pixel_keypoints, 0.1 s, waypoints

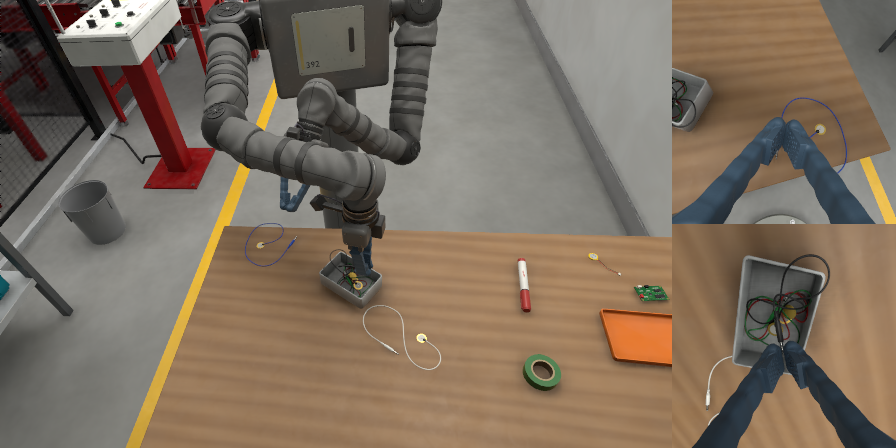R 60 92 927, 9 70 71, 31 -70 65, 2. L -110 -42 1005, -27 96 11, -88 -29 37, 0. Camera 806, -7 -69 -72

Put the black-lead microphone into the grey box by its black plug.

R520534525521591527523582522 L466397500449469500456474500
